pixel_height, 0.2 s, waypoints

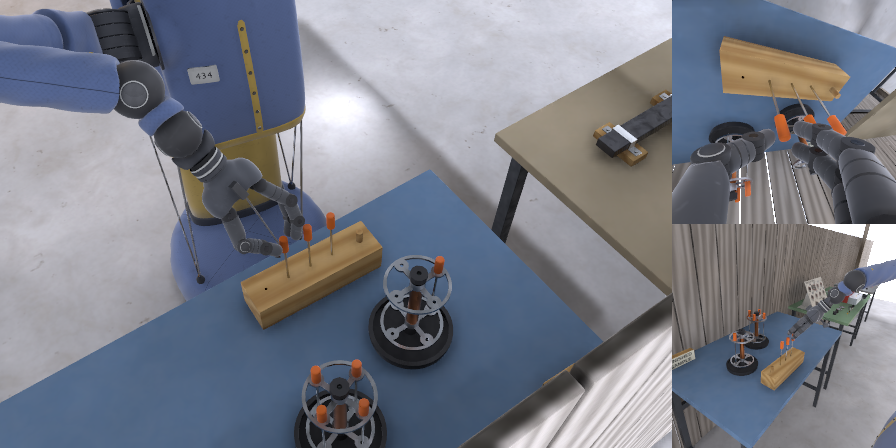R -111 1009 719, 59 78 -24, 66 -28 70, 22, tips 0 -23 177, 15 22 178, -15 21 178. Base. Camera 1214, -1 80 60, 100 1 0

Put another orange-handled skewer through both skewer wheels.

R281237205500500500492t500505499i500496500m500497500 B500500500
